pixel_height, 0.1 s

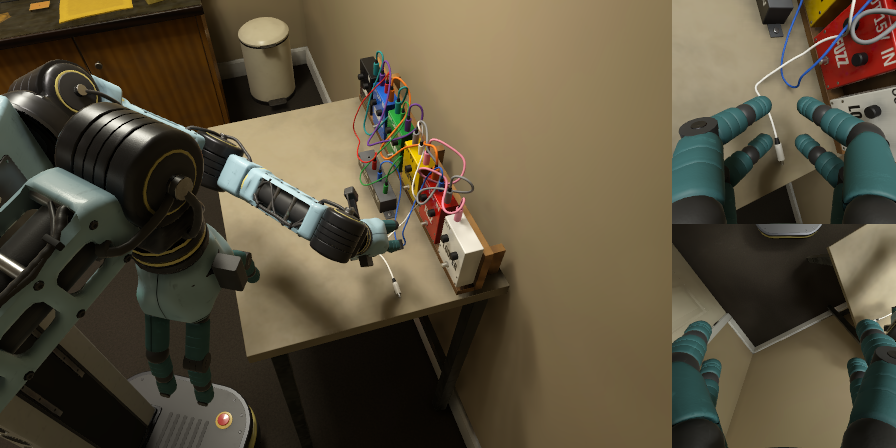R -141 443 230, 0 100 0, 23 0 97, 112, tips 19 -66 131, 19 66 131, -19 66 131, -19 -66 131. L 52 774 573, 34 78 52, 92 -38 -3, 19, tips 18 18 131, 19 -18 131, -19 -18 131, -19 18 131. Base. Camera 888, -3 78 62, 100 4 0

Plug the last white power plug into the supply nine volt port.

R211323445 L384250099478494513500t500500500i500500500m500499500r500500500 B500500500
